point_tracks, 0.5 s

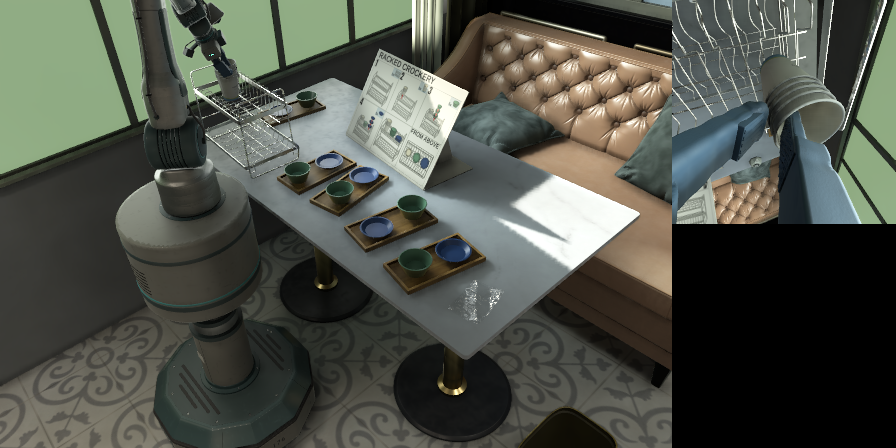R -348 -496 1812, 25 41 88, -24 -85 46, 17. Base. Camera 1717, -7 -78 -62
0: (208.5, 40.6, 1.707)
1: (226.2, 70.8, 1.804)
2: (224.4, 62.4, 1.821)
base: (0.000, 0.000, 0.000)

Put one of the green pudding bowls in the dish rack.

0: (206.4, 24.4, 1.663)
1: (224.2, 56.5, 1.760)
2: (222.3, 48.0, 1.778)
